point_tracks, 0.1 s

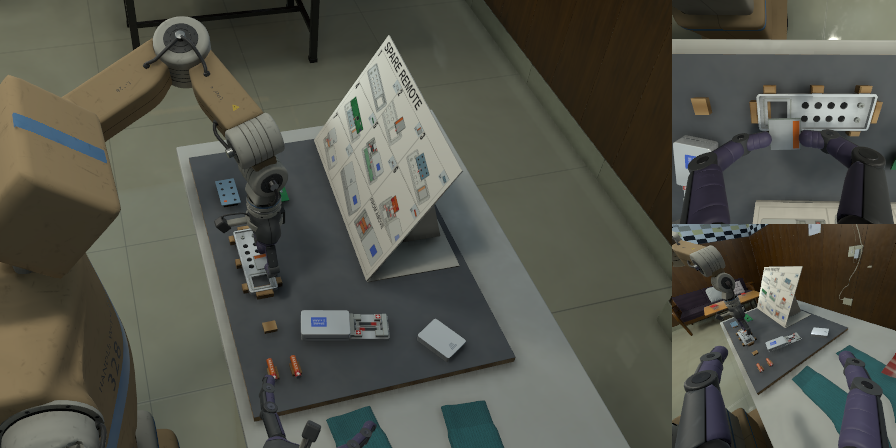R -24 245 1069, 22 -45 87, 91 41 -2, 126, tips 0 -74 146, 0 74 147. L -132 72 1498, -5 68 73, -33 -70 63, 28, tips 0 24 130, 0 -21 131. Base. Camera 2006, 5 -69 -73
0: (293.2, 470.3, 0.965)
1: (267.5, 383.5, 1.071)
2: (367.2, 428.8, 1.068)
3: (0.000, -0.074, 0.146)
4: (0.000, 0.074, 0.147)
10: (263.4, 217.3, 1.410)
11: (261.2, 252.1, 1.513)
12: (268.1, 270.7, 1.483)
13: (0.000, 0.024, 0.130)
14: (0.000, -0.021, 0.131)
base: (0.000, 0.000, 0.000)

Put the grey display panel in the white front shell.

0: (293.6, 470.4, 0.965)
1: (267.9, 383.6, 1.071)
2: (367.6, 428.9, 1.068)
10: (258.9, 226.2, 1.411)
11: (257.8, 263.6, 1.508)
12: (261.9, 276.7, 1.487)
13: (0.000, 0.020, 0.129)
14: (0.000, -0.015, 0.129)
